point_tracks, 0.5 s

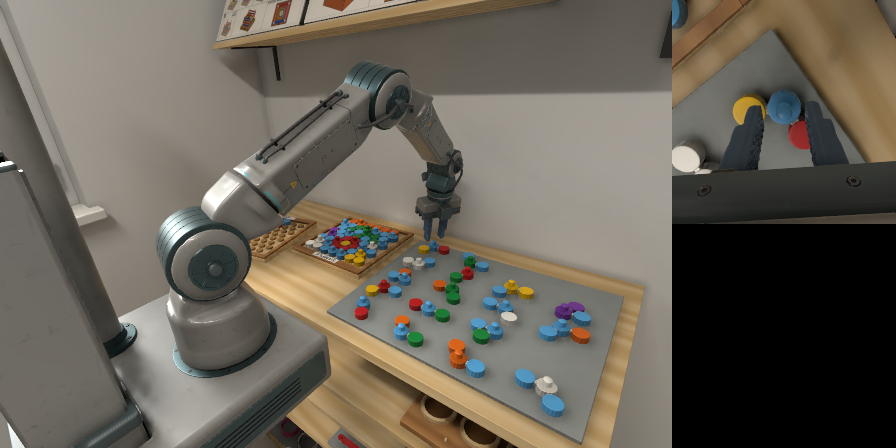R 279 30 1017, 4 84 55, 96 -19 22, 33. Base. Camera 524, -9 -91 -41
0: (438.2, 196.8, 0.951)
1: (424.8, 235.5, 1.011)
2: (441.3, 231.9, 1.023)
base: (0.000, 0.000, 0.000)

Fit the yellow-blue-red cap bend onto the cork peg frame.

0: (438.0, 203.3, 0.959)
1: (429.8, 240.2, 1.023)
2: (436.0, 238.9, 1.027)
